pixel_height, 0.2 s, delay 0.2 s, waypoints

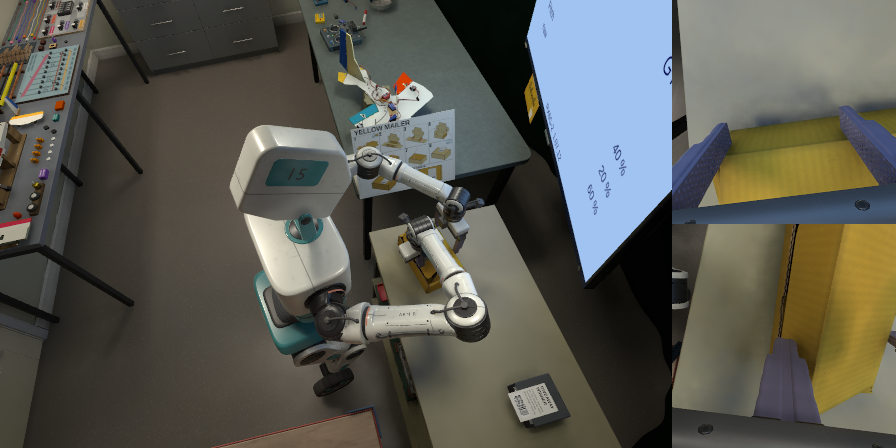R 206 1178 538, 12 99 5, 91 -13 38, 0. L 322 1243 667, 5 100 3, 39 0 -92, 111. Base. Camera 1303, -6 86 51, 100 7 0

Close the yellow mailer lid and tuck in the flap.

R417267088500501499500 L445237061500502500501 B500500500
